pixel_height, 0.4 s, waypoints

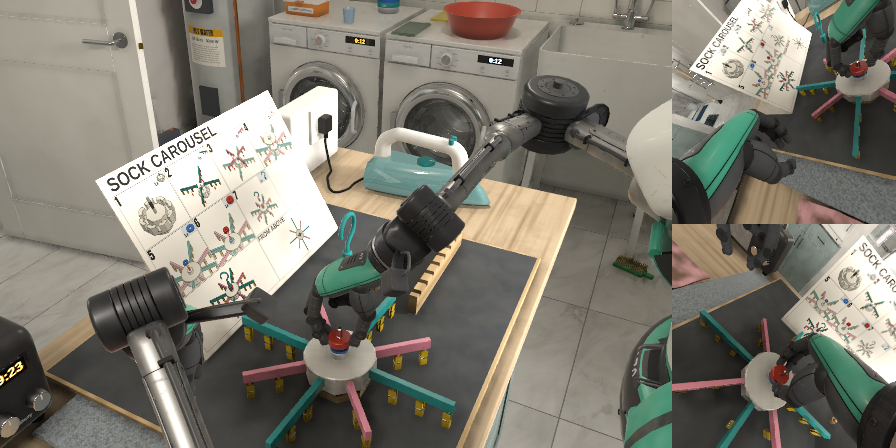R 8 557 627, 1 100 0, -95 1 30, 23, tips 15 29 124, 24 68 125, 6 66 125, -10 41 57, -22 41 52. L -168 515 500, 0 100 0, 18 0 -98, 24, tips 15 -27 124, 23 -67 125, 6 -66 126, -10 -40 66, -22 -39 60. Base. Camera 648, 0 52 86, 100 0 0

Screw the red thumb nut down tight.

R340335092500607500485t501510498i499496499m500495499r499501499l501499501 L187382132500500500499t500500500i500500500m500500500r500500500l500500500 B500500500
